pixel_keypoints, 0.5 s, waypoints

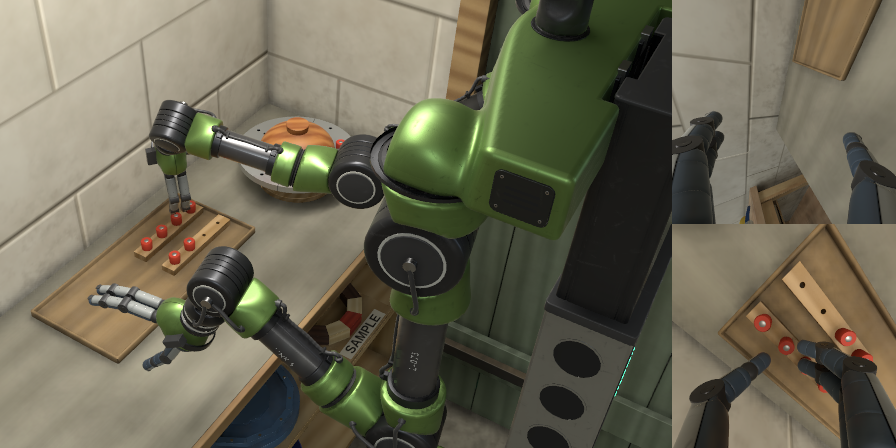R -323 -50 1718, -4 75 66, 37 62 -69, 29, tips 0 -23 146, 12 23 147, -12 22 147. L -323 165 1318, -86 13 49, 40 78 48, 126, tips 0 75 145, 12 -74 147, -12 -74 147. Base. Camera 1180, 4 -75 -65

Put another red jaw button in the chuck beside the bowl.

R335415514337475512342494515t500500500i500500500m500500500 L351648500315706500267605500 B500500500
